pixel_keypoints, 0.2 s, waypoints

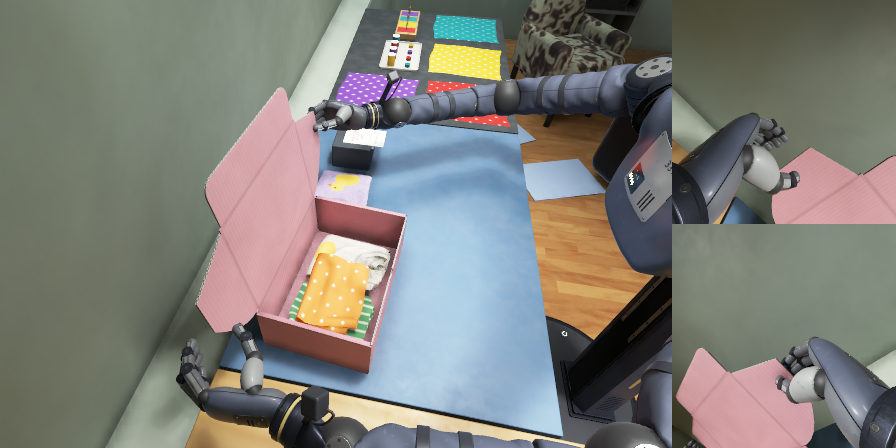R -45 -214 931, -54 61 -58, -83 -48 28, 0, tips 17 46 122, 20 62 123, 4 53 128, -12 52 121, -28 83 110. L -166 163 583, -40 -65 65, 91 -30 27, 48, tips 15 -16 125, 21 -78 125, 4 -78 125, -13 -79 122, -28 -81 109. Base. Camera 1588, -1 -68 -73

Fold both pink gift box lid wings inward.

R508320499483358499475352500t499521489i500499500m503472480r500497499l500500500 L395786509400651509349681507t500500500i500500500m500501500r500500500l500500500 B500500500
